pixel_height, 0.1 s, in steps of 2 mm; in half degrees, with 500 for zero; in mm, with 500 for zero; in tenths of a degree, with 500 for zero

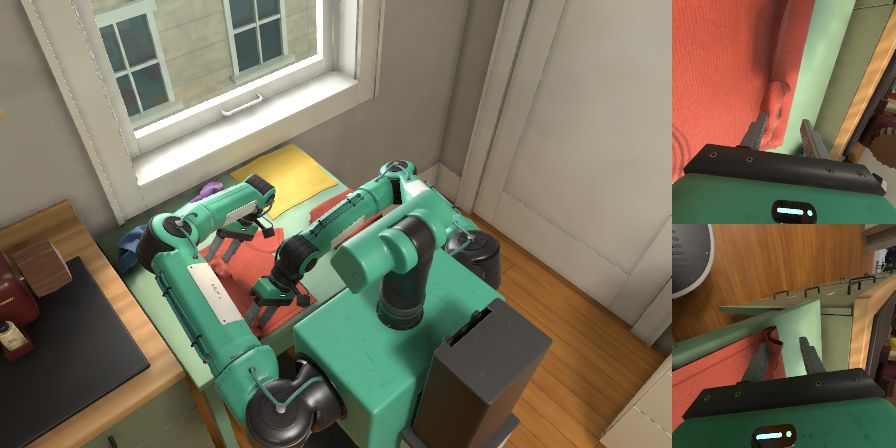R -191 1106 683, -53 72 -45, -54 -70 -47, 45. L -305 1100 883, -53 71 -46, -55 -70 -46, 50. Base. Camera 1912, 0 74 67, 100 -1 0

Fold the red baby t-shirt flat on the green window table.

R258318406505500494500 L222251410505500494500 B500500500
